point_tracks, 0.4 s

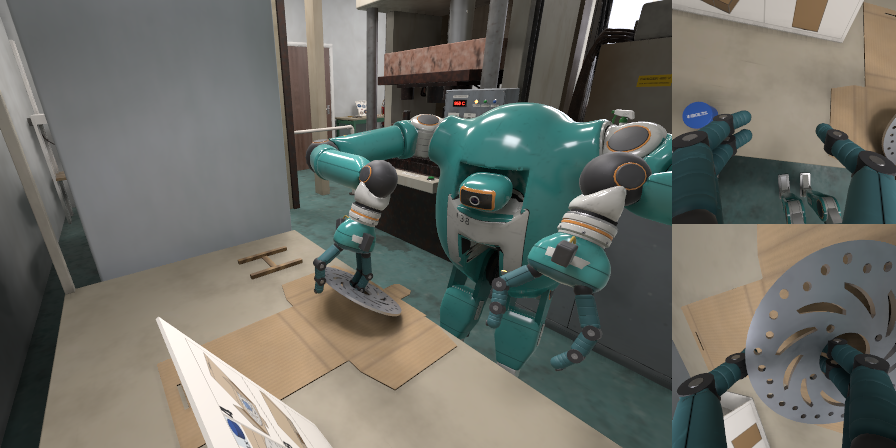R 0 130 675, -35 92 17, 82 21 53, 57, tips 0 -38 146, 12 36 147, -12 36 147. L 260 153 453, -43 90 9, -64 -37 68, 71, tips 0 44 145, 12 -44 147, -12 -44 147. Base. Camera 447, -3 -93 -37
0: (356.2, 233.0, 0.654)
1: (319.0, 285.1, 0.654)
2: (350.0, 289.3, 0.695)
3: (0.000, -0.038, 0.146)
4: (0.012, 0.036, 0.147)
5: (-0.012, 0.036, 0.147)
10: (569.4, 257.4, 0.442)
11: (493.8, 317.0, 0.483)
12: (562.6, 357.4, 0.422)
13: (0.000, 0.044, 0.145)
14: (0.012, -0.044, 0.147)
15: (-0.012, -0.044, 0.147)
base: (0.000, 0.000, 0.000)

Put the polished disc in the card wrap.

0: (339.2, 249.2, 0.648)
1: (319.5, 305.3, 0.671)
2: (346.2, 300.2, 0.700)
4: (0.012, 0.032, 0.146)
5: (-0.012, 0.033, 0.147)
10: (569.6, 257.1, 0.442)
11: (493.8, 316.7, 0.484)
12: (563.0, 357.3, 0.422)
13: (0.000, 0.045, 0.145)
